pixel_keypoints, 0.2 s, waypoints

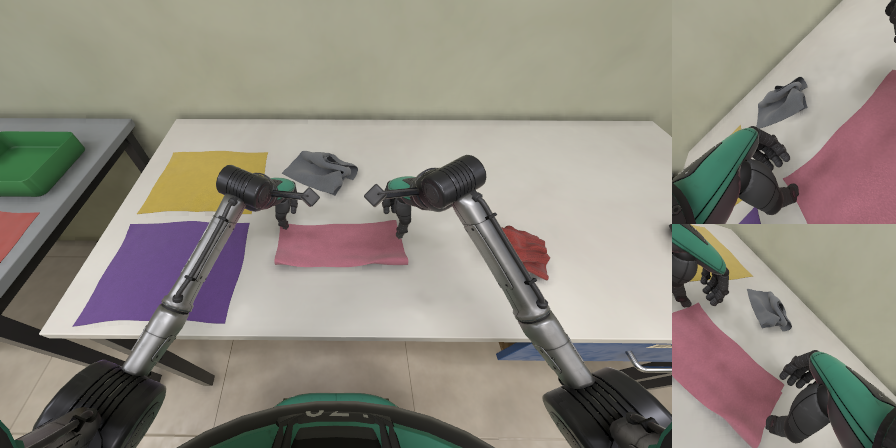R 124 -8 589, 0 64 76, -18 -75 63, 53, tips 15 13 125, 22 82 126, 4 81 126, -13 84 122, -28 84 110. L -112 -18 654, 0 62 79, -17 78 -61, 32, tips 15 -23 124, 21 -70 125, 4 -70 126, -13 -71 121, -27 -73 109. Base. Head 0 49. Camera 1359, 0 -61 -79

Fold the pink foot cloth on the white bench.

R568426532564513520552473528t500496499i499503499m500504500r500500500l501503499 L444430500449498503455477497t500500500m500500500r500500500 B500500500
